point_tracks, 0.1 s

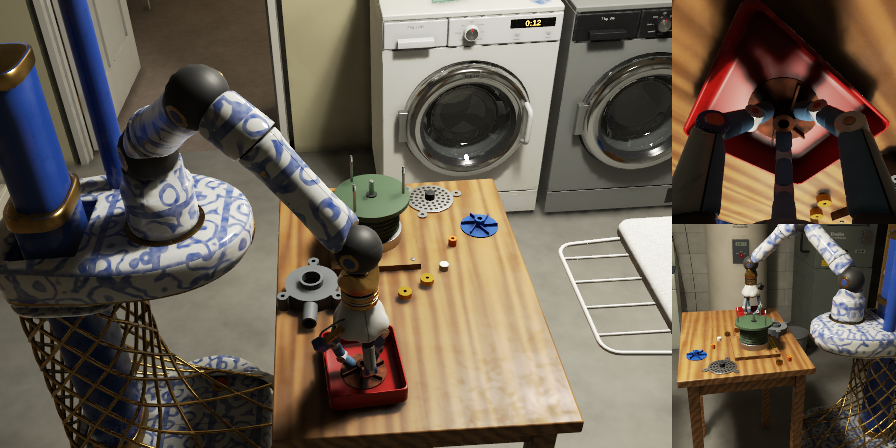R 45 238 1266, 5 79 61, -25 -58 78, 24, tips 0 -20 146, 17 10 147, -18 10 147. Base. Camera 1784, -4 -79 -61
0: (359.6, 311.7, 1.194)
1: (365.2, 372.0, 1.249)
2: (358.1, 353.2, 1.284)
3: (0.000, -0.020, 0.146)
4: (0.017, 0.010, 0.147)
5: (-0.018, 0.010, 0.147)
base: (0.000, 0.000, 0.000)

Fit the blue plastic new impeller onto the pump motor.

0: (359.4, 307.3, 1.188)
1: (366.4, 371.4, 1.237)
2: (356.8, 346.2, 1.284)
3: (0.000, -0.026, 0.146)
4: (0.025, 0.014, 0.147)
5: (-0.025, 0.014, 0.147)
